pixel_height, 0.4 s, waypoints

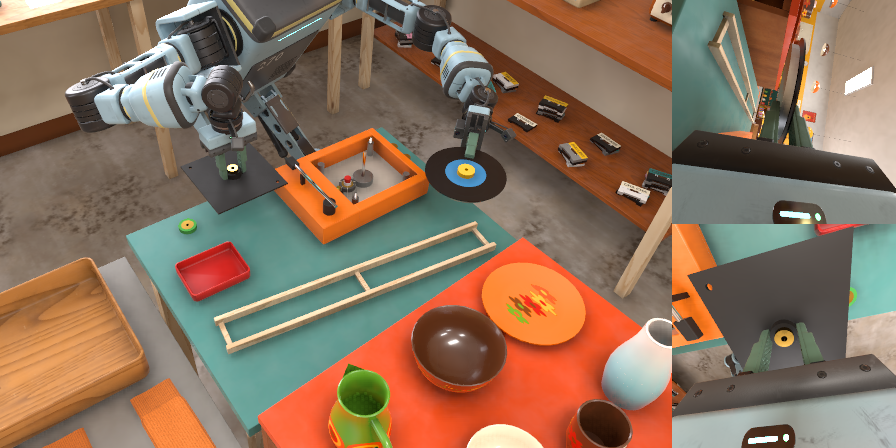R -204 916 1043, 1 100 -1, -82 0 -58, 35. L 320 898 1079, -27 1 -96, 1 -100 -1, 13. Camera 1030, 2 72 69, 100 -3 0

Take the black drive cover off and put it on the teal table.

R232188056500500501490 L468156134499500500487
